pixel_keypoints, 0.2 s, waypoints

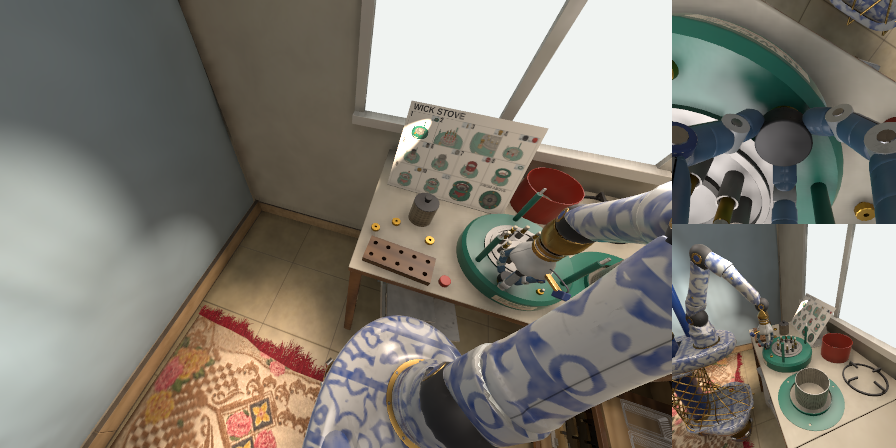R 459 145 674, 0 58 82, -94 -29 21, 32, tips 0 -24 146, 21 11 146, -21 13 146. Base. Camera 1520, 0 -58 -81

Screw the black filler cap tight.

R698548499677586495663572502t500518492i475487486m522486487 B499500501
